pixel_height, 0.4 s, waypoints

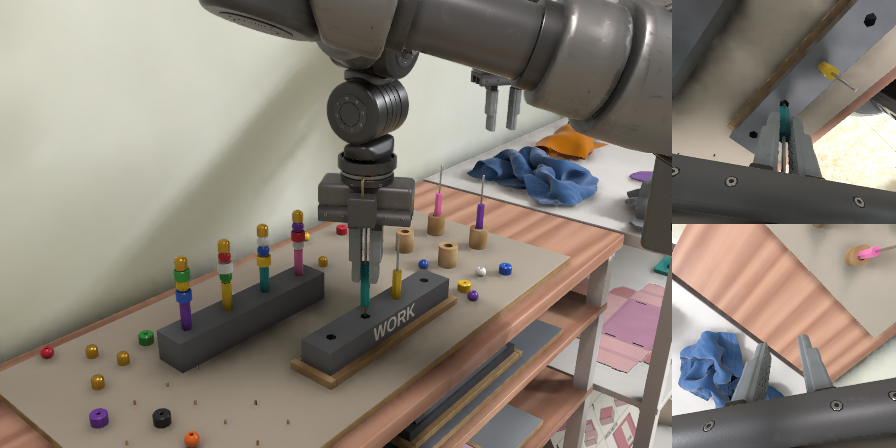R 299 333 1253, 0 100 -1, -97 0 -24, 30. L 38 403 799, 0 100 -1, 98 -1 -19, 10. Base. Camera 521, 0 39 92, 100 0 0

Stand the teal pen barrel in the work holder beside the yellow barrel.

R500122187 L365286095500500500497 B500500500
